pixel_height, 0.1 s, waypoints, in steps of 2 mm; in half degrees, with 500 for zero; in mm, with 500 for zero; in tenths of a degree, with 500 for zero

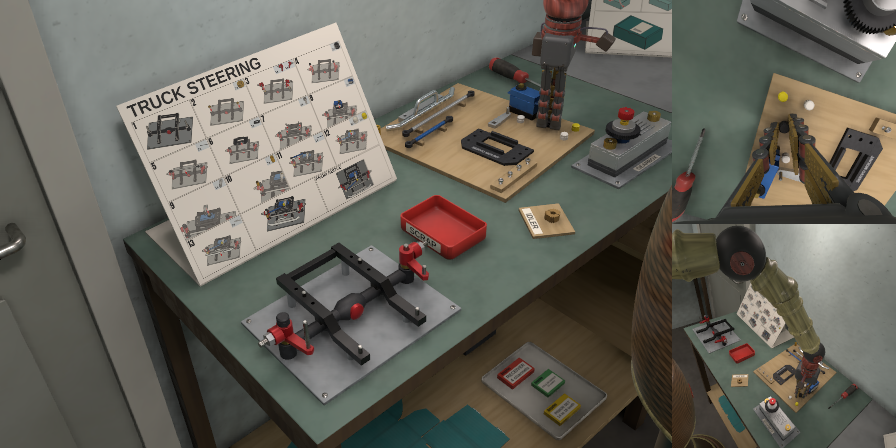R 374 710 1232, 0 100 -1, -42 -1 -91, 15. Base. Camera 1621, -4 61 79, 100 7 0

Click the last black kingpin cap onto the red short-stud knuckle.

R553088486500500500485 B501500500
